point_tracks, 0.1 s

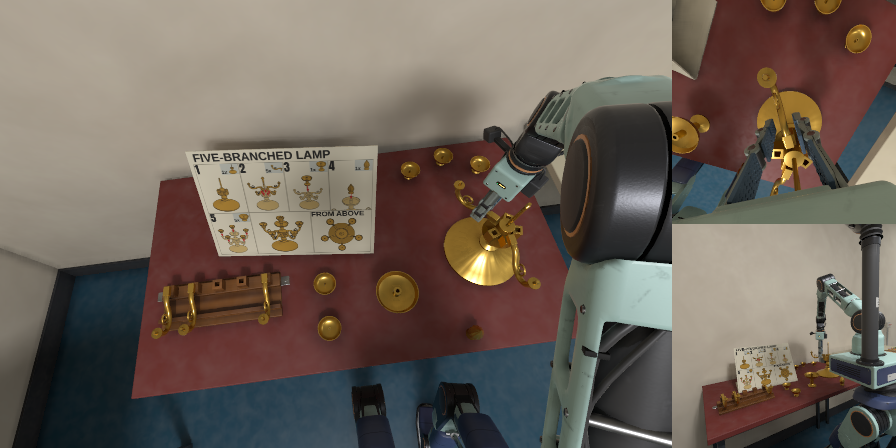R 337 -37 722, 3 41 91, 74 -62 25, 32. Base. Camera 814, -4 -42 -90
0: (508.0, 178.2, 0.613)
1: (476.5, 213.8, 0.715)
2: (490.7, 199.9, 0.728)
base: (0.000, 0.000, 0.000)

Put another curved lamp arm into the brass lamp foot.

0: (509.3, 176.9, 0.608)
1: (477.3, 212.8, 0.711)
2: (491.5, 198.8, 0.724)
